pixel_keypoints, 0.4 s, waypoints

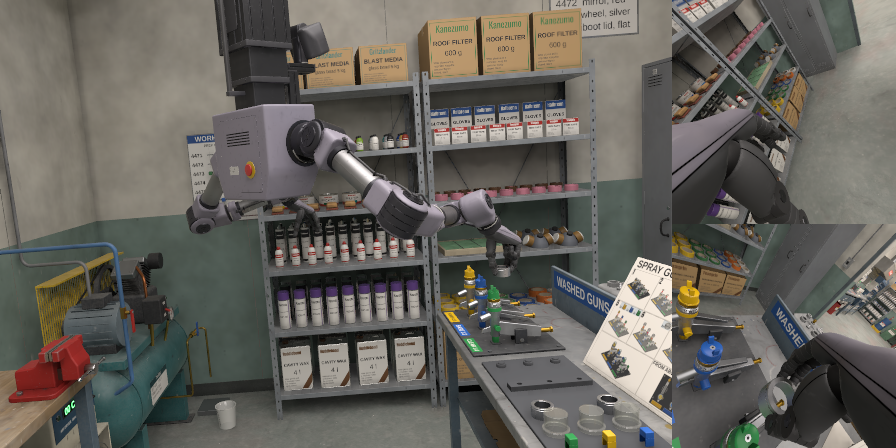R 473 128 1555, 8 99 13, 83 -14 53, 38, tips 15 20 124, 23 73 125, 5 72 125, -12 43 56, -28 40 51. L -115 31 2169, 8 99 13, -76 14 -64, 96, tips 15 12 123, 26 -105 124, 5 -106 125, -16 -106 122, -40 -102 103. Base. Camera 583, -8 -99 -13

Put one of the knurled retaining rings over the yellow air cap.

R645499564644559564649555564t504528492i499485496m500485495r500500500l500500500 L468465500459513500482507500 B500500500
